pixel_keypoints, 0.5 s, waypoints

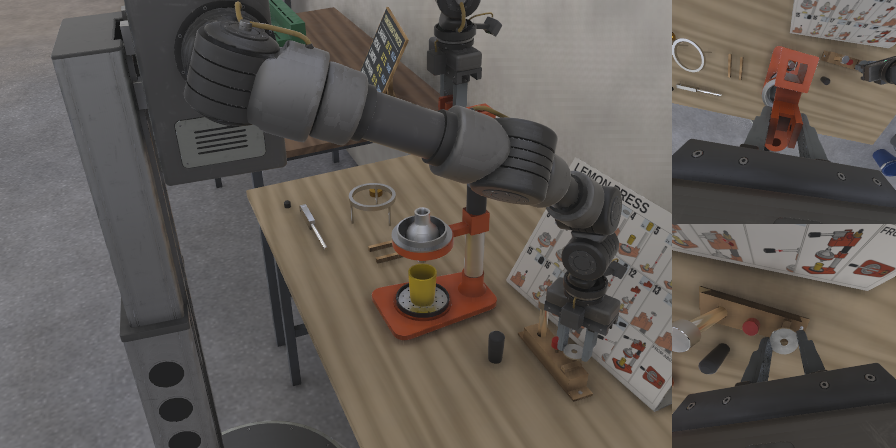R 420 218 1248, 6 84 54, 75 32 -58, 34. L 208 -203 1264, 7 83 55, 33 50 -80, 34. Base. Camera 973, -6 -84 -54

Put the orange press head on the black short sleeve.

R745603500731679492742685508 L616265519617363528612357507 B500500500
